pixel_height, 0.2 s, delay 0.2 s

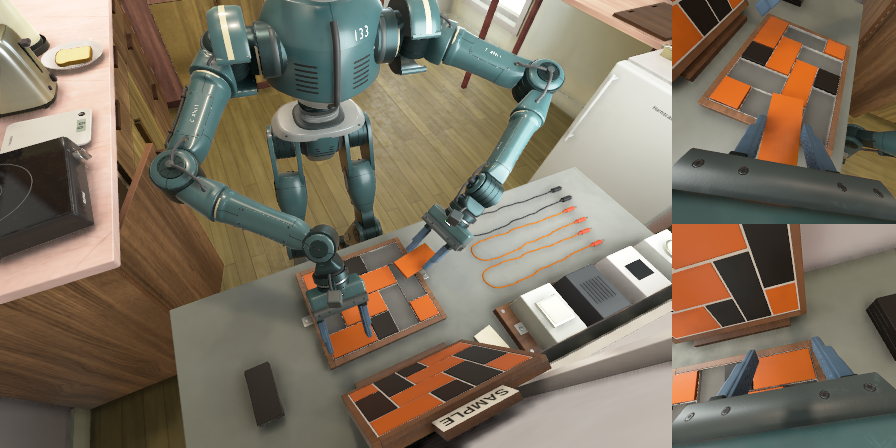R 34 663 181, 26 73 -64, -92 0 -38, 74. L 211 677 381, -58 71 -39, -55 1 83, 49. Base. Camera 739, 1 82 57, 100 -1 0

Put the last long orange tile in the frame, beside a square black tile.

R299359081498500500500 L390247060500518500492 B500500500
